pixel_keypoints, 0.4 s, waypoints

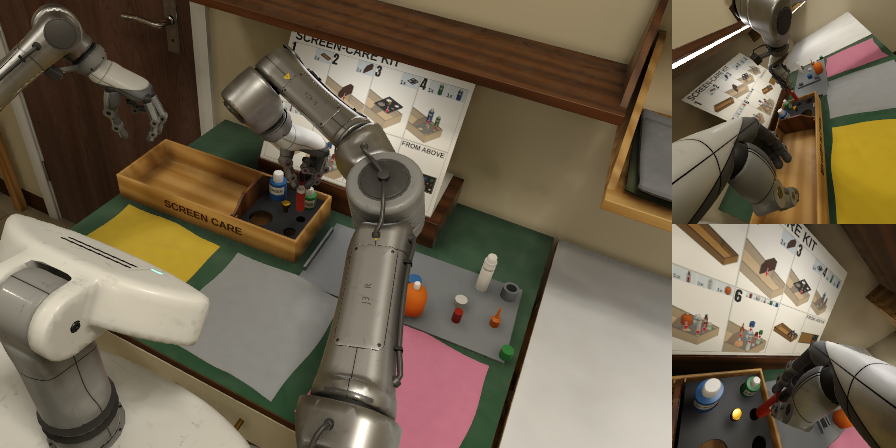R -67 -87 1090, -8 75 65, 93 -18 33, 9, tips 16 36 134, 27 62 137, 7 60 135, -12 47 60. L -400 -182 1095, -8 76 65, -99 2 -15, 35, tips 14 -25 134, 25 -76 135, 7 -76 135, -11 -43 71. Base. Camera 800, 9 -75 -65

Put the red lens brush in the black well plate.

R469368510461445511470442508t502514496i497489496m500496498r500500500 L292281500287364499318364500t500500500i500500500m500500500r500500500 B500500500
